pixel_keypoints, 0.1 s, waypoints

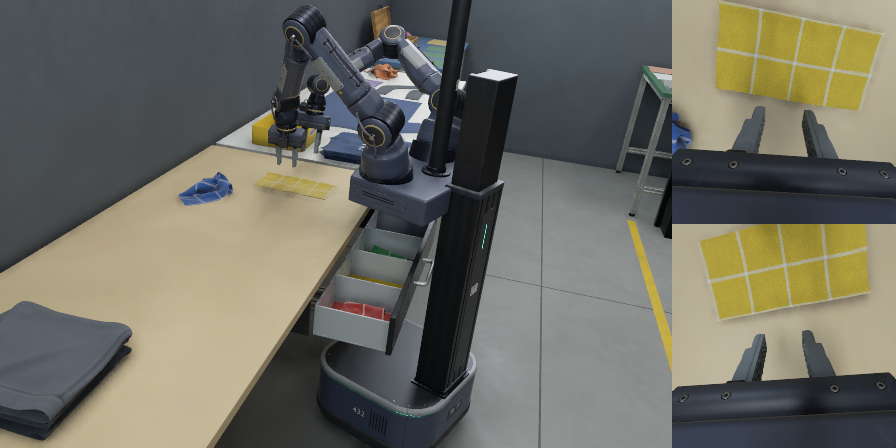R -93 -264 2269, -15 97 19, -93 -20 32, 39. L -162 -205 2126, -4 79 61, 97 17 -15, 40. Base. Camera 1633, 8 -90 -42

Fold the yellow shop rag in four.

R476336501477389501462384499 L449360495459410495443405497
